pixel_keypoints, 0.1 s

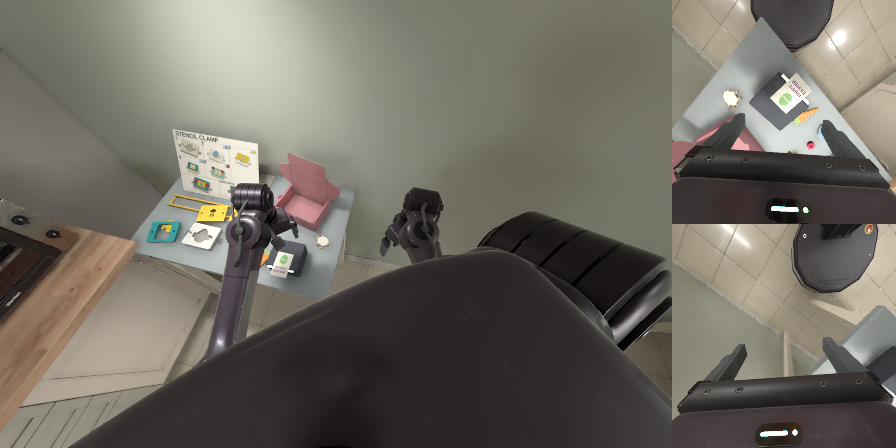R 194 60 687, 0 51 86, -88 41 -24, 110. L -174 54 652, 0 51 86, -88 41 -24, 110. Base. Camera 784, 0 -51 -86

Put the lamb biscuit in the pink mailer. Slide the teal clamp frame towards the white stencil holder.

R573498501579514501544542501 L429494501418541501460512501 B516550426
